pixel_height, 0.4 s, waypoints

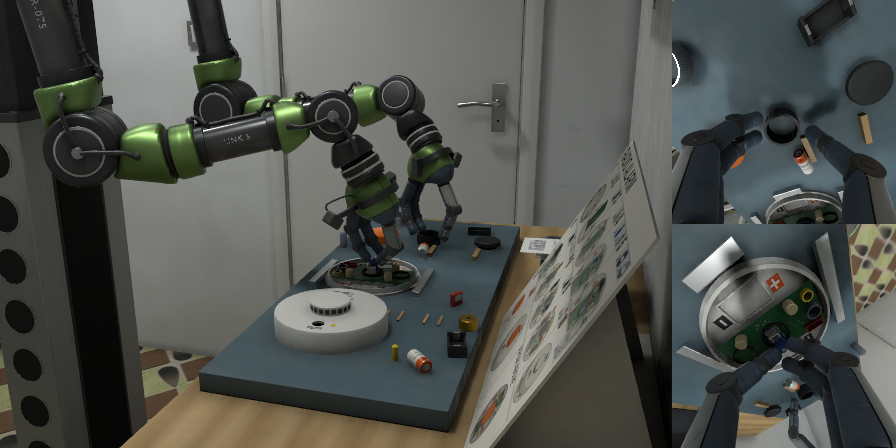R 53 364 1070, 7 90 42, -67 -27 69, 1, tips 0 -11 145, 12 11 147, -12 4 145. L 159 376 1235, 0 100 0, 65 -1 -76, 46, tips 0 32 146, 12 -31 146, -12 -31 146. Base. Camera 431, -1 28 96, 100 3 0

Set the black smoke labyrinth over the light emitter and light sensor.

R375254065489499493499t500506497i500492497m500500500 L429231049500500500485t500492500i500508500m500508500 B500500500
